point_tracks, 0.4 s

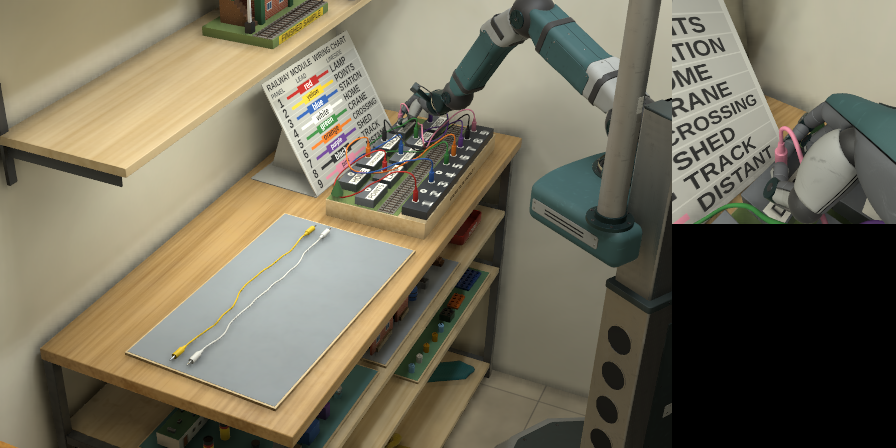R 163 -267 2760, -65 58 49, 12 -56 82, 1, tips 18 34 107, 19 57 108, 7 45 63. Base. Camera 2102, 0 -85 -52
0: (429.8, 91.2, 2.701)
1: (397.4, 122.6, 2.751)
2: (398.0, 118.7, 2.768)
3: (0.018, 0.034, 0.107)
4: (0.019, 0.057, 0.108)
5: (0.007, 0.045, 0.063)
base: (0.000, 0.000, 0.000)

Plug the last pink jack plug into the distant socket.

0: (428.8, 95.1, 2.705)
1: (396.5, 126.3, 2.755)
2: (397.0, 122.6, 2.772)
3: (0.020, 0.055, 0.094)
4: (0.022, 0.037, 0.095)
